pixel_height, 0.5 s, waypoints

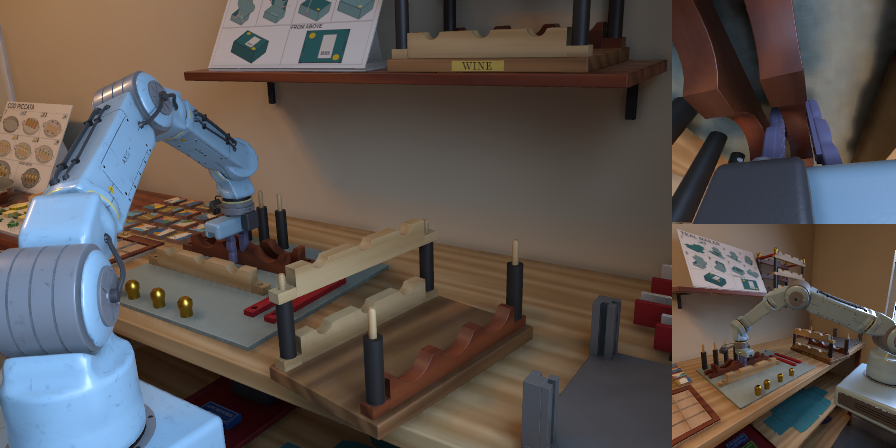R -225 466 1305, 0 100 0, -61 0 -79, 21. Camera 492, -2 30 95, 100 6 0

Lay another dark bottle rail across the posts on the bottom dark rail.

R242235065499498500479
